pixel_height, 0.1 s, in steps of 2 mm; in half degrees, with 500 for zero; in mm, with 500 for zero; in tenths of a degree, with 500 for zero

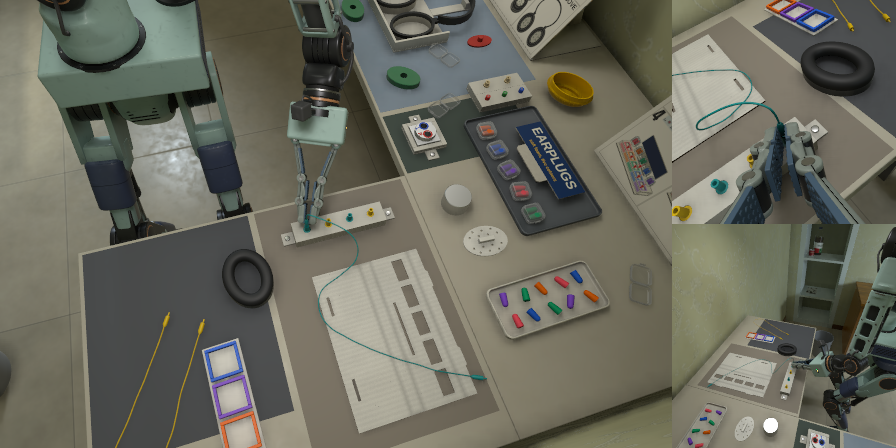R -27 709 396, -10 61 -79, -99 0 13, 6. Base. Camera 1561, 3 88 47, 100 -3 0

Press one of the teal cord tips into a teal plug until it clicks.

R307213421501500500498 B500500500
